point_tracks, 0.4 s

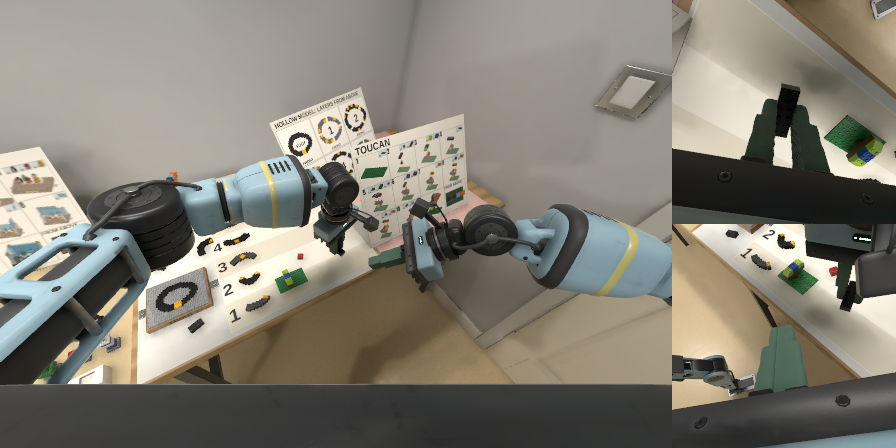R 82 80 490, -79 34 51, 11 -74 67, 0. L 1 60 628, 0 66 75, -64 57 -51, 14. Base. Head 0 48. Camera 588, 0 -67 -74
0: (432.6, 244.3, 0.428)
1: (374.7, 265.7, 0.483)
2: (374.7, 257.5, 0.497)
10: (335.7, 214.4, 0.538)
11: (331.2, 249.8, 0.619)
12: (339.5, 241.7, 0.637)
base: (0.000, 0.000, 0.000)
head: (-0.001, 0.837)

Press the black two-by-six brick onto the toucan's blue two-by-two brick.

0: (415.6, 242.9, 0.441)
1: (361.0, 263.9, 0.496)
2: (361.4, 256.0, 0.509)
10: (307.4, 209.6, 0.491)
11: (310.5, 247.9, 0.573)
12: (312.3, 241.4, 0.586)
